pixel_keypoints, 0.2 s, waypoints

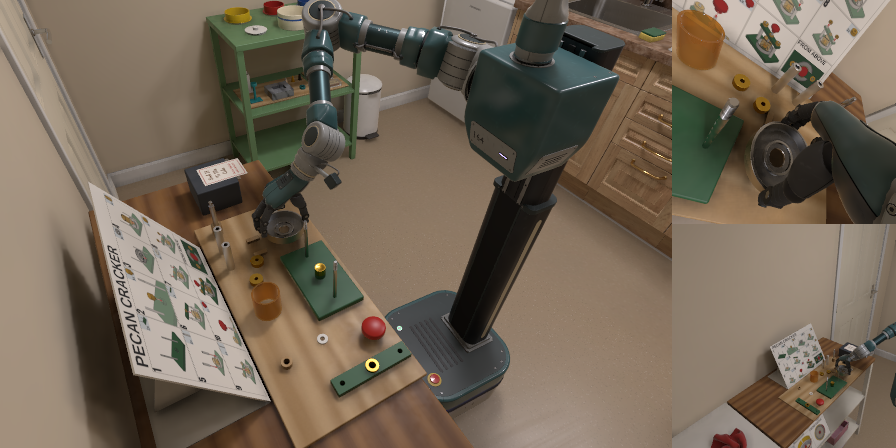R -122 2 976, -2 72 70, -92 25 -29, 89, tips 15 -5 124, 24 98 125, 7 100 126, -10 40 62, -21 40 55. Base. Camera 746, 2 -71 -70

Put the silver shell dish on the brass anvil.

R442411459466468461426483464t500517502i499490502m500493500r500500498l501500499 B500500500
